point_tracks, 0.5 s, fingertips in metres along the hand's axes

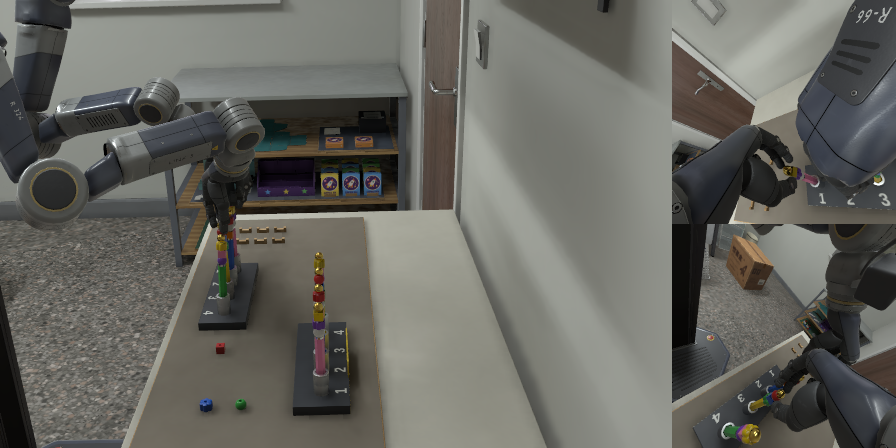R -208 -2 1353, 3 92 39, -40 -35 85, 18, tips 15 30 124, 24 63 125, 6 63 125, -10 40 66, -22 40 58. L -208 -43 1456, 2 92 39, -92 17 -36, 19, tips 16 -30 124, 24 -64 126, 6 -64 125, -10 -41 65, -22 -40 58. Base. Camera 1462, -3 -92 -39
0: (213.6, 158.7, 1.306)
1: (222.5, 225.8, 1.337)
2: (216.8, 218.5, 1.369)
3 thumb: (0.015, 0.030, 0.124)
4 index: (0.024, 0.063, 0.125)
5 middle: (0.006, 0.063, 0.125)
6 ring: (-0.010, 0.040, 0.066)
7 little: (-0.022, 0.040, 0.058)
10: (223.3, 141.1, 1.409)
11: (218.4, 202.2, 1.449)
12: (237.6, 199.0, 1.463)
13 thumb: (0.016, -0.030, 0.124)
14 index: (0.024, -0.064, 0.126)
15 middle: (0.006, -0.064, 0.125)
16 ring: (-0.010, -0.041, 0.065)
17 little: (-0.022, -0.040, 0.058)
base: (0.000, 0.000, 0.000)

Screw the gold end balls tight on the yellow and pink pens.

0: (213.7, 158.7, 1.305)
1: (222.8, 225.1, 1.339)
2: (216.4, 218.9, 1.366)
3 thumb: (0.015, 0.034, 0.124)
4 index: (0.024, 0.059, 0.125)
5 middle: (0.006, 0.059, 0.125)
6 ring: (-0.010, 0.041, 0.066)
7 little: (-0.021, 0.039, 0.060)
10: (223.1, 140.1, 1.407)
11: (220.1, 201.3, 1.447)
12: (236.4, 198.0, 1.461)
13 thumb: (0.015, -0.034, 0.124)
14 index: (0.024, -0.058, 0.125)
15 middle: (0.006, -0.060, 0.125)
16 ring: (-0.010, -0.040, 0.065)
17 little: (-0.021, -0.039, 0.060)
